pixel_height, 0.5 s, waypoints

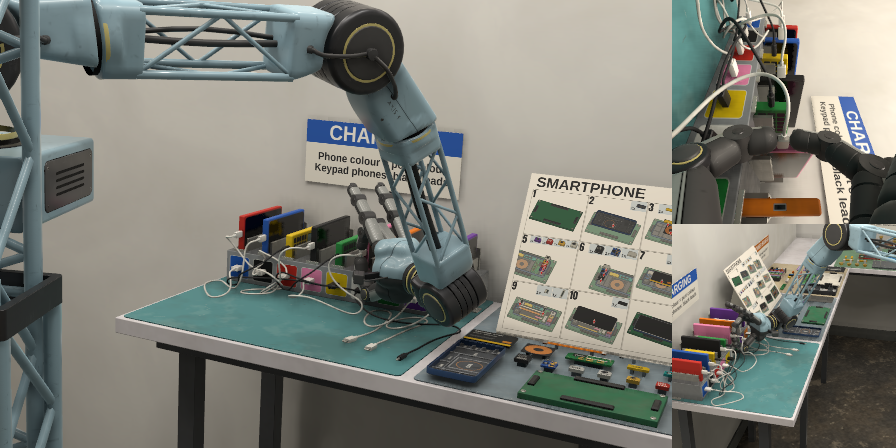R 63 394 1696, -53 -3 85, 3 -100 -1, 11, tips 0 -18 158, 30 119 161, 0 16 160, -30 119 161. Camera 495, 1 20 98, 100 -5 0

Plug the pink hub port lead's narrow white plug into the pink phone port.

R358252101500499500505t500498500i500506496m500503500r500505496
